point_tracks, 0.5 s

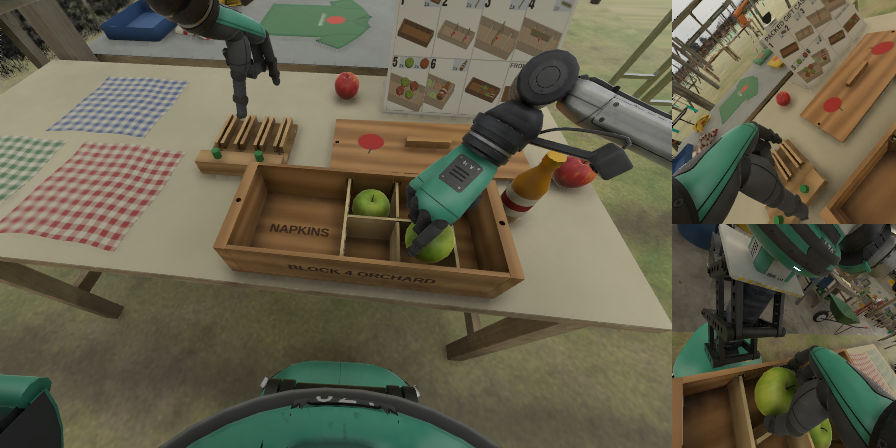R 148 18 402, 0 54 84, -78 52 -33, 45, tips 16 7 125, 15 88 125, 6 45 63, -10 43 56, -22 42 51. L -131 -224 441, 0 56 83, -39 76 -51, 65, tips 15 7 124, 15 -101 125, 6 -44 74, -10 -40 66, -22 -39 59. Base. Head 3 49. Camera 452, -1 -55 -83
0: (461.5, 183.2, 0.301)
1: (443.2, 224.0, 0.413)
2: (415.8, 246.2, 0.391)
3: (0.016, 0.007, 0.125)
4: (0.015, 0.088, 0.125)
5: (0.006, 0.045, 0.063)
6: (-0.010, 0.043, 0.056)
7: (-0.022, 0.042, 0.051)
10: (236.0, 3.1, 0.342)
11: (244.4, 105.0, 0.419)
12: (271.5, 80.0, 0.463)
13: (0.015, 0.007, 0.124)
14: (0.015, -0.101, 0.125)
15: (0.006, -0.044, 0.074)
16: (-0.010, -0.040, 0.066)
17: (-0.022, -0.039, 0.059)
base: (0.000, 0.000, 0.000)
head: (0.051, 0.849)

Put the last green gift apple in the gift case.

0: (458.6, 188.7, 0.309)
1: (438.3, 229.8, 0.418)
2: (417.9, 246.5, 0.402)
3: (0.017, 0.026, 0.123)
4: (0.016, 0.071, 0.125)
5: (0.006, 0.045, 0.062)
6: (-0.010, 0.043, 0.055)
7: (-0.021, 0.041, 0.051)
10: (235.9, 3.1, 0.342)
11: (244.4, 105.0, 0.419)
12: (271.5, 80.0, 0.463)
13: (0.015, 0.007, 0.125)
15: (0.006, -0.044, 0.073)
17: (-0.021, -0.039, 0.059)
